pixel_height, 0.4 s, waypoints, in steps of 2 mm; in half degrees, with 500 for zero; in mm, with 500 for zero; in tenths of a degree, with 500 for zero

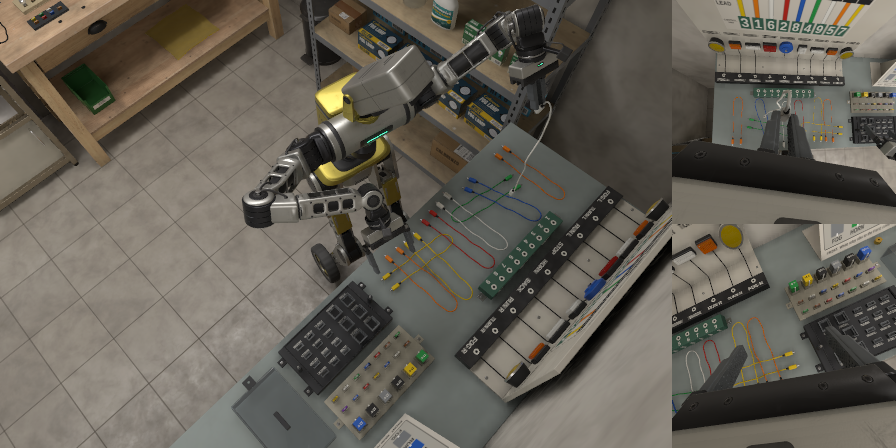R 101 1359 562, 32 79 -53, -85 0 -53, 110. L 460 1055 853, 28 85 -45, -84 0 -54, 12. Base. Camera 2469, -4 89 44, 100 5 0

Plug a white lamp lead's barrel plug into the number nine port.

R393258555500500500500 L537102708500500500488 B500500585
